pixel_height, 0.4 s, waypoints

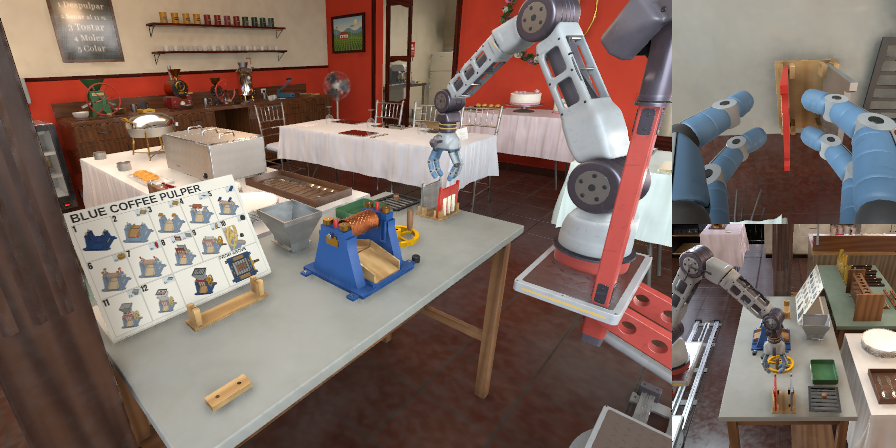R 370 380 1352, 0 100 0, -69 0 72, 39, tips 19 -33 147, 18 23 147, -18 23 147, -18 -24 147. Base. Camera 550, -1 38 92, 100 3 0

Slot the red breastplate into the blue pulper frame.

R447178149502498502488t500508500i500498500m500498500r500504500 B500500500
